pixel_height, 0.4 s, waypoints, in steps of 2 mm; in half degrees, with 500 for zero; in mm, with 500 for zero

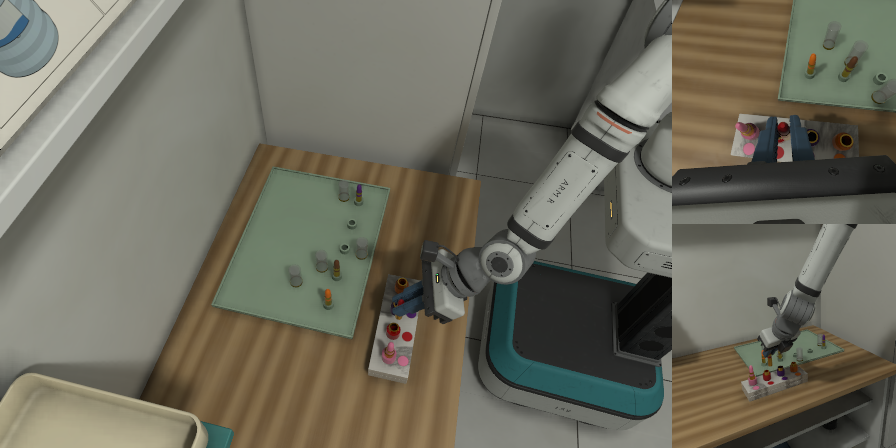R 107 825 431, -66 75 3, 5 1 100, 13. Camera 1713, -1 80 60, 100 1 0

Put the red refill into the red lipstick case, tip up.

R396312439501500499487
